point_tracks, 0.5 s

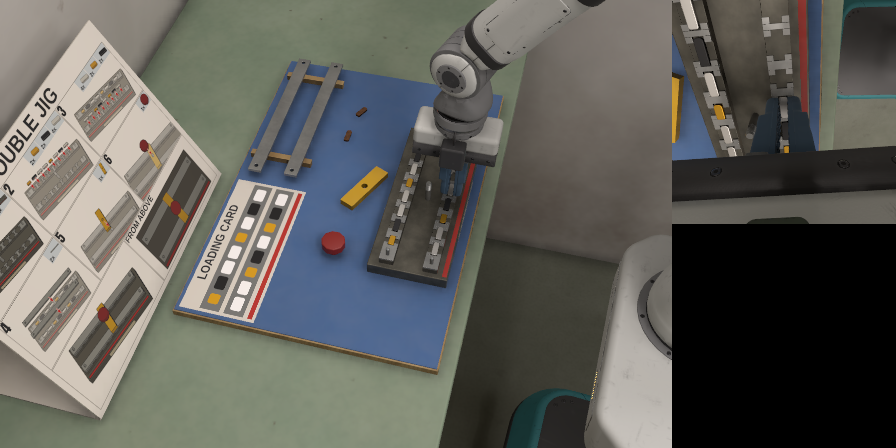R 163 -56 1250, 2 63 77, 96 19 -19, 7. Camera 991, -3 -63 -77
0: (458.1, 122.2, 1.158)
1: (441.6, 181.8, 1.253)
2: (460.4, 185.3, 1.248)

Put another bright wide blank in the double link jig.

0: (457.9, 122.9, 1.159)
1: (436.3, 181.3, 1.256)
2: (465.5, 186.9, 1.248)
